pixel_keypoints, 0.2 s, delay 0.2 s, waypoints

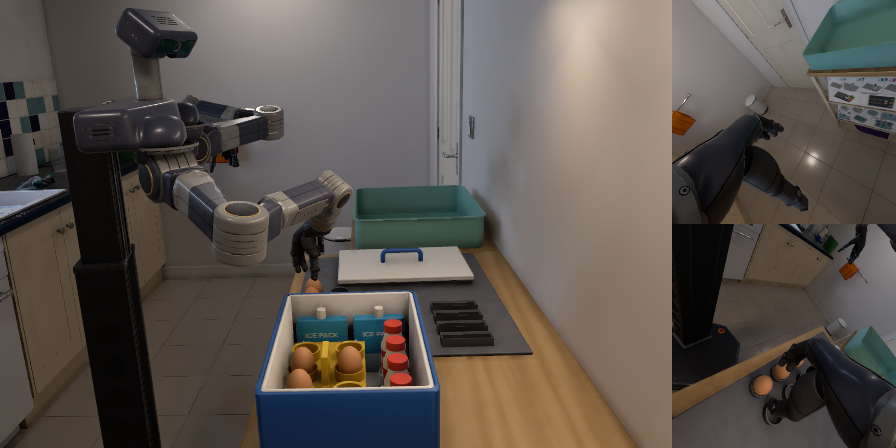R -66 109 1392, 5 96 26, -48 -21 85, 51, tips 15 14 125, 24 80 126, 6 80 125, -10 40 66, -21 39 60. L -388 -199 2059, 4 96 26, -58 24 -78, 96, tips 15 12 123, 21 -106 124, 4 -106 125, -13 -107 122, -28 -104 102. Base. Camera 612, -4 -96 -27

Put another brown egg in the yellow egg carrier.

R469522522481600523463587523t500500500i500500500m500500500r500500500l500500499 L384361499375417500400409499 B500499500
